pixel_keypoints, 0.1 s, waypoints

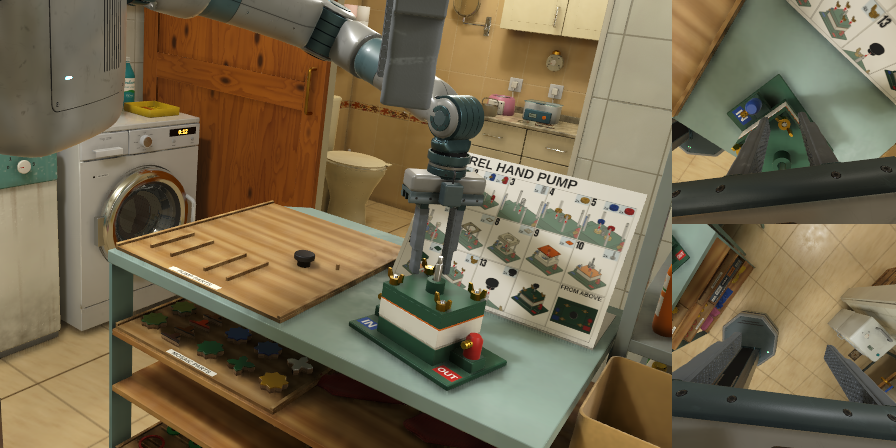R 39 -92 387, -12 94 32, -5 32 -95, 128. L 163 72 1117, -11 94 33, 97 4 23, 45. Camera 530, 11 -94 -32

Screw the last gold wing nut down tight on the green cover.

R597070501559255501571291502 L604462500597559498587561501
